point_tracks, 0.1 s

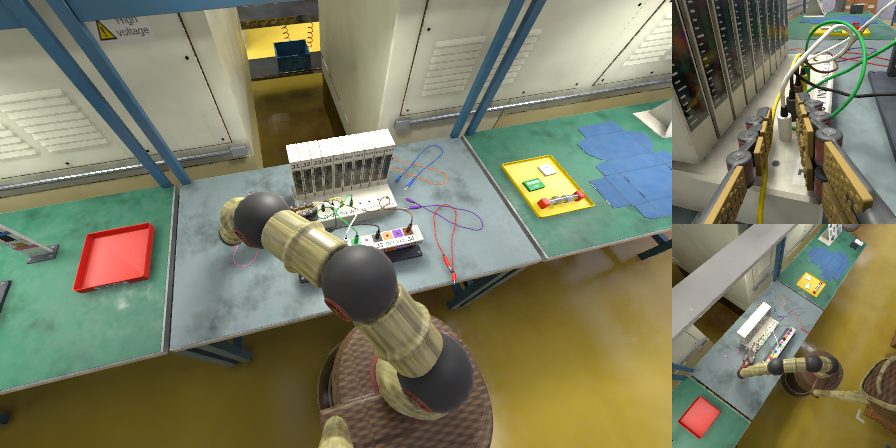R -95 -53 1003, 87 -30 40, 47 75 -46, 23. Base. Camera 921, 1 -52 -86
0: (277.4, 218.1, 0.956)
1: (306.2, 204.2, 1.013)
2: (311.3, 212.9, 0.993)
base: (0.000, 0.000, 0.000)

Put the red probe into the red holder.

0: (274.5, 218.3, 0.947)
1: (303.7, 204.2, 1.005)
2: (308.8, 213.0, 0.985)
